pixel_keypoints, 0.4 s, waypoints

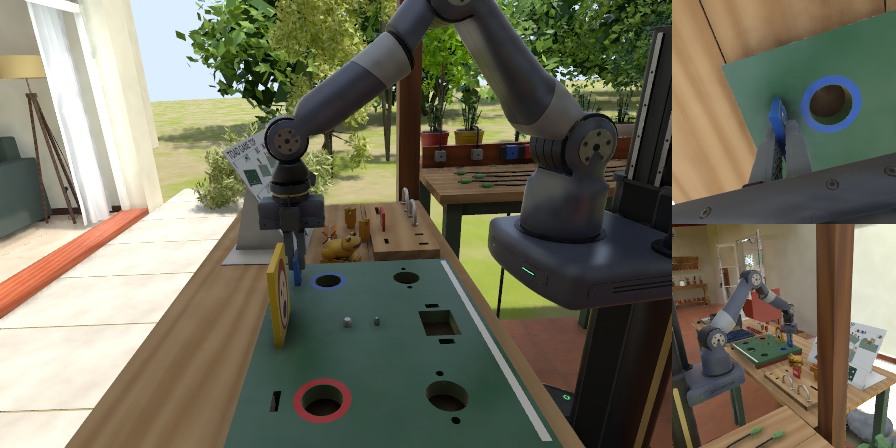R -71 70 720, 5 94 34, 100 -4 -2, 7. Base. Camera 393, -5 -94 -34

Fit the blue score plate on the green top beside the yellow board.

R455467503455561503466560503
